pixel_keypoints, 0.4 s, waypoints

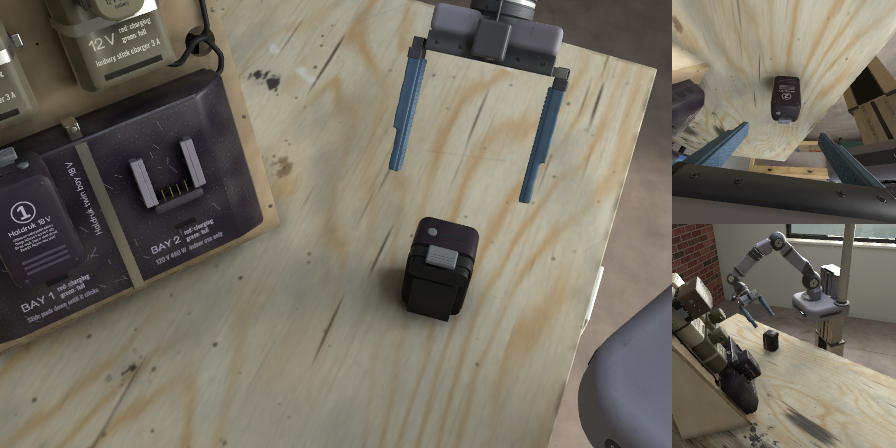R 132 -52 891, -21 95 21, 94 25 -21, 128. Camera 1739, 1 -57 -82

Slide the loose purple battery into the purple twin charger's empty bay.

R653260523559403513694450526
